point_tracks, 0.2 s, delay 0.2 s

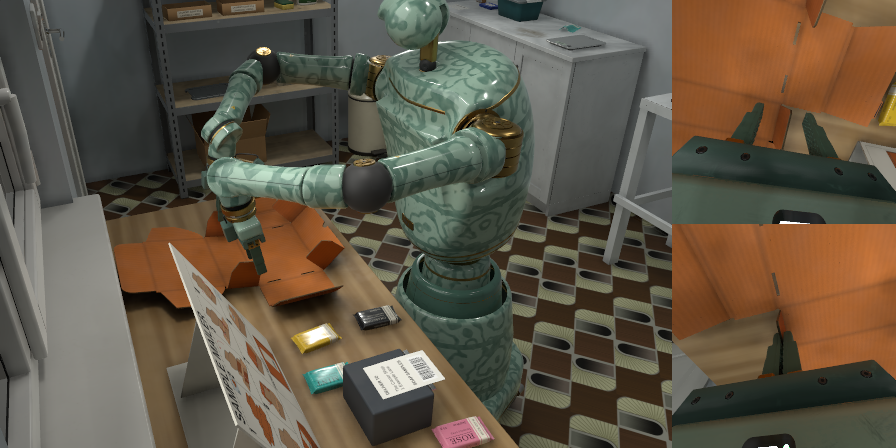R -275 -21 1534, -8 89 45, 38 44 -81, 2. L -170 78 1355, 18 81 56, 40 46 -79, 55. Base. Camera 827, -1 -86 -51
0: (220.8, 168.1, 1.481)
1: (219.7, 212.4, 1.543)
2: (221.8, 216.3, 1.526)
10: (240.4, 213.4, 1.288)
11: (260.8, 268.6, 1.326)
12: (250.1, 250.7, 1.385)
base: (0.000, 0.000, 0.000)

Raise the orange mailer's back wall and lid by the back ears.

0: (241.9, 166.4, 1.499)
1: (227.2, 210.0, 1.547)
2: (229.3, 213.6, 1.531)
10: (240.3, 213.5, 1.288)
11: (260.7, 268.6, 1.325)
12: (250.0, 250.8, 1.385)
